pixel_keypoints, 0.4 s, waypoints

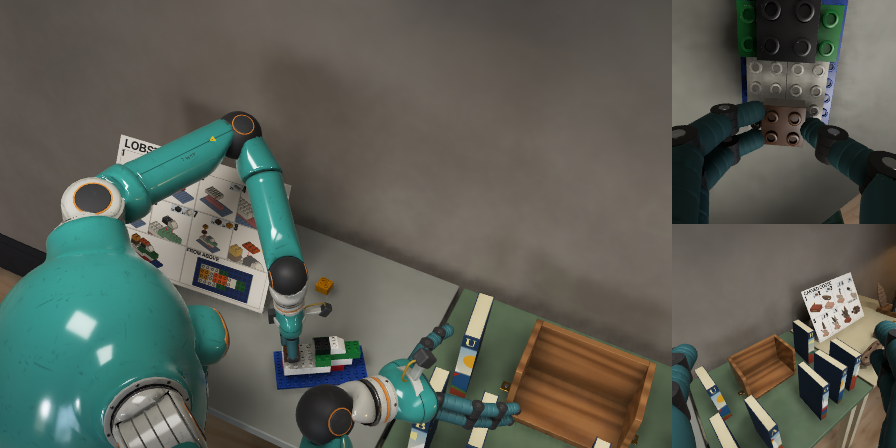R 186 199 1129, 85 -13 52, 46 65 -60, 126, tips 0 -75 146, 12 74 147, -12 74 147. L -92 257 1725, -2 69 73, 13 72 -68, 25, tips 0 21 145, 12 -21 146, -12 -22 146. Base. Camera 1439, 6 -73 -68

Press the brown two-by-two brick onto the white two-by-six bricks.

R565750500 L453642503455700508453682501t500470485i500527488m500526489 B500500500
